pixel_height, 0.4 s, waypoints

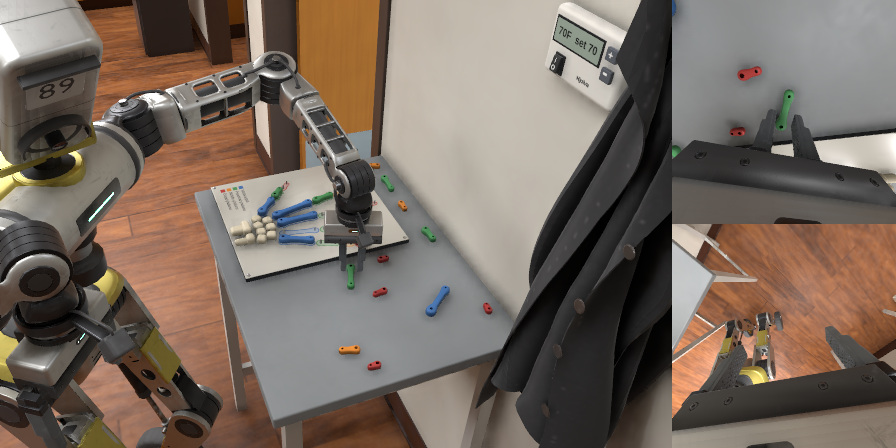R -281 615 442, 0 100 0, -24 0 -97, 110. L 45 868 943, 0 100 0, -100 0 1, 23. Base. Camera 910, 1 63 78, 100 -1 0

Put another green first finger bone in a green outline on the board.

R084394295 L350273015500500500500 B500500500
